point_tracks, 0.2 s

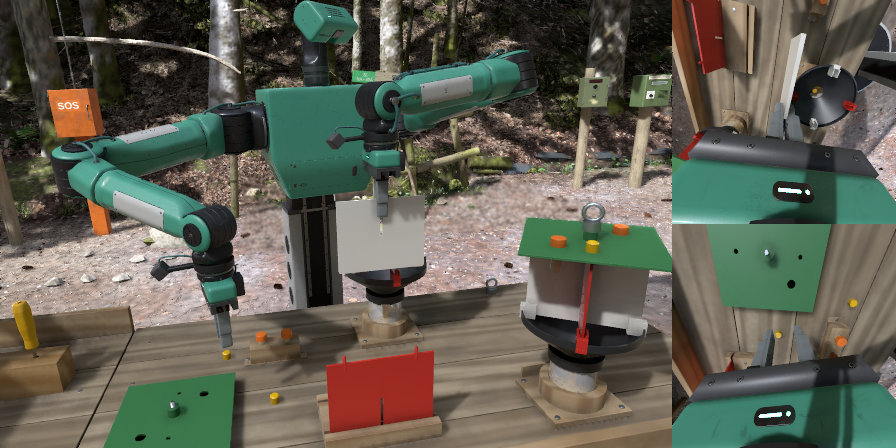R -206 206 844, 5 95 30, -41 -25 88, 29. L 89 -28 905, 4 96 29, -17 -27 95, 4. Base. Camera 1368, -4 -95 -29
0: (215.0, 274.5, 0.809)
1: (225.9, 340.7, 0.822)
2: (220.8, 328.3, 0.866)
10: (379.2, 148.1, 0.870)
11: (378.6, 207.5, 0.916)
12: (381.8, 210.4, 0.894)
base: (0.000, 0.000, 0.000)

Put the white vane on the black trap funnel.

0: (215.1, 274.6, 0.808)
1: (226.0, 340.9, 0.822)
2: (220.8, 328.5, 0.865)
10: (380.9, 137.6, 0.912)
11: (380.6, 194.9, 0.957)
12: (383.3, 197.1, 0.938)
